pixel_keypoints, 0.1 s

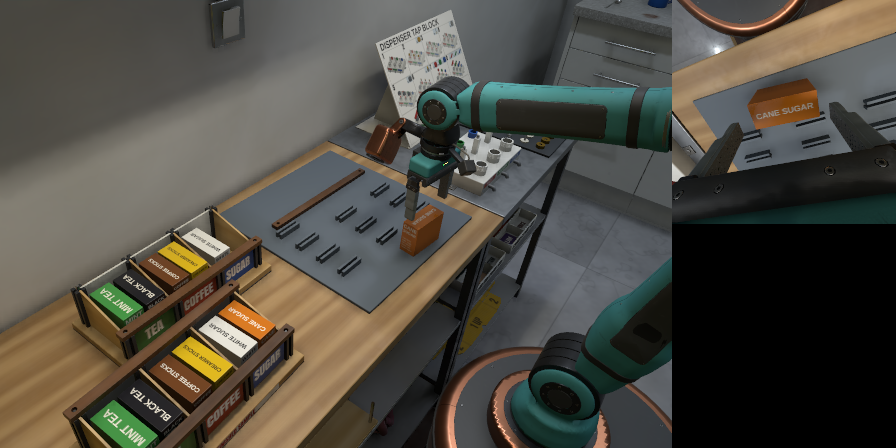R 190 -45 1145, -5 79 62, -70 42 -59, 104. Camera 780, 5 -79 -62

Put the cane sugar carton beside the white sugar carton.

R597411516
